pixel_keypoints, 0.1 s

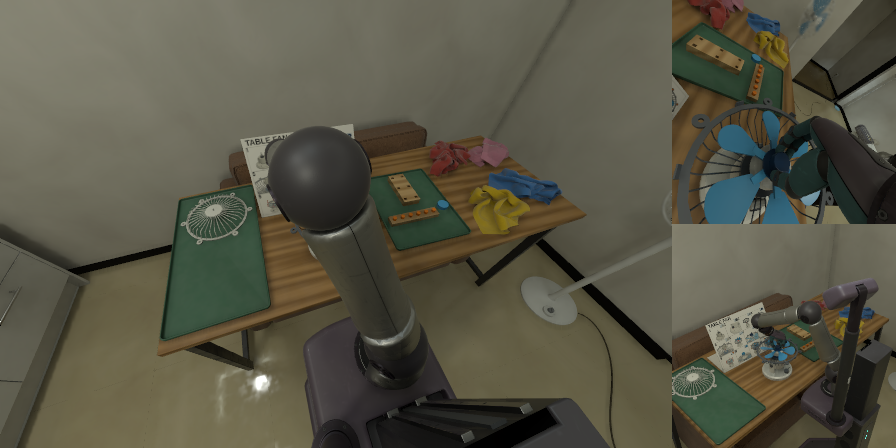R -14 -41 698, 1 61 79, 100 5 -5, 22, tips 15 28 124, 24 64 125, 6 64 125, -10 43 56, -22 42 51. Base. Camera 707, 0 -62 -79

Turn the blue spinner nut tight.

R494436505490479504498480504t509530489i498488496m500488494r500500500l501499501 B500500500
